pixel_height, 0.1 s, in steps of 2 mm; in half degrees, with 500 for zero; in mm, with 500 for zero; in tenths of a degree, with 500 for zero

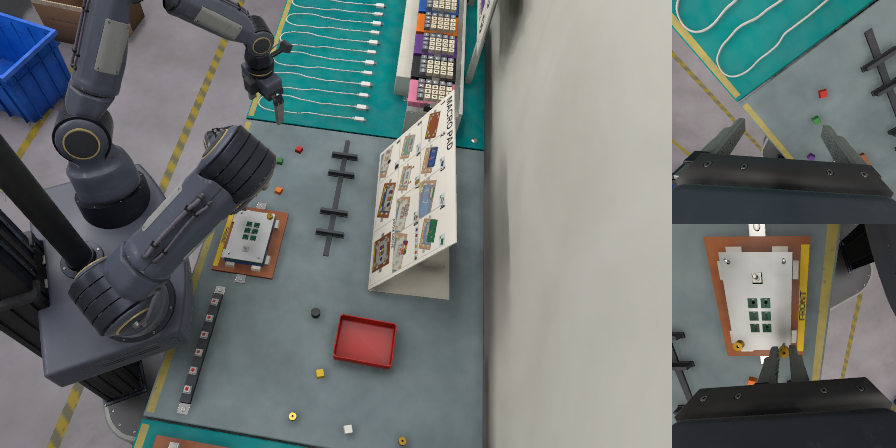R -213 1042 707, 0 100 0, -100 0 8, 14. L -163 985 981, 1 100 0, 66 -1 -75, 110. Base. Camera 1912, 2 85 53, 100 -2 0

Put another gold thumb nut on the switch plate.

R239207427500500500486 L265106463500500500500 B500500500
